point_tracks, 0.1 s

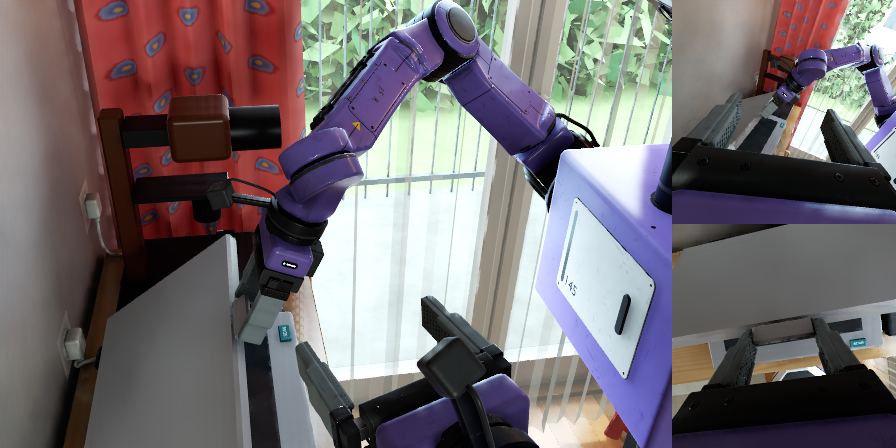R -104 106 835, -42 80 42, -16 -52 84, 70. L 28 88 512, -42 -42 81, 90 -29 31, 94. Camera 770, 1 -85 -53
0: (288.4, 231.1, 0.784)
1: (252.0, 334.4, 0.798)
2: (247.4, 287.7, 0.873)
10: (464.5, 452.1, 0.416)
11: (438.6, 315.3, 0.530)
12: (302.7, 368.0, 0.494)

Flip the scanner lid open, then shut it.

0: (249.6, 199.2, 0.755)
1: (203.1, 301.5, 0.768)
2: (203.4, 260.9, 0.835)
10: (464.1, 453.4, 0.415)
11: (438.3, 316.2, 0.530)
12: (302.2, 369.0, 0.494)
